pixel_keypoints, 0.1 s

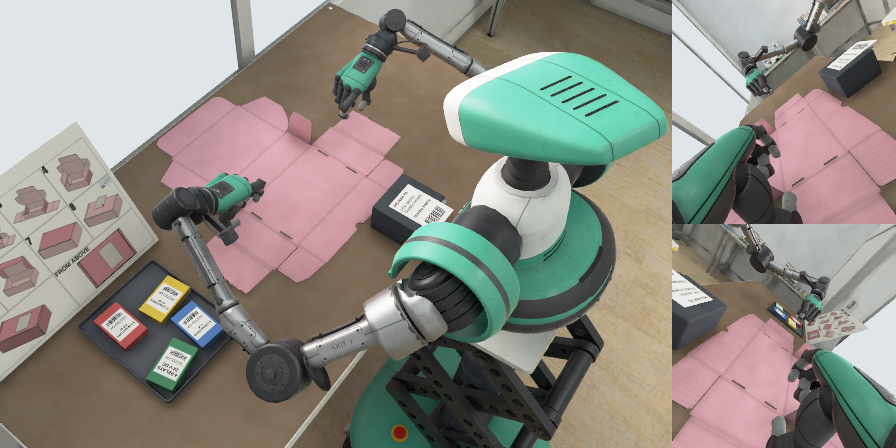R 38 -248 1503, -20 74 64, -57 44 -69, 30, tips 15 16 107, 16 78 107, 6 44 74, -10 40 66, -21 39 59. L -179 -22 1330, 13 39 91, -59 77 -25, 29, tips 16 -16 107, 16 -78 108, 6 -44 75, -10 -40 66, -21 -39 60. Base. Camera 1164, 3 -59 -80

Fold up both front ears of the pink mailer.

R549283493542348493530358493t500500500i500501501m500500500r500500500l500500500 L414469487421523487438490488t500501500m500501499r500500500l500500500 B500500500
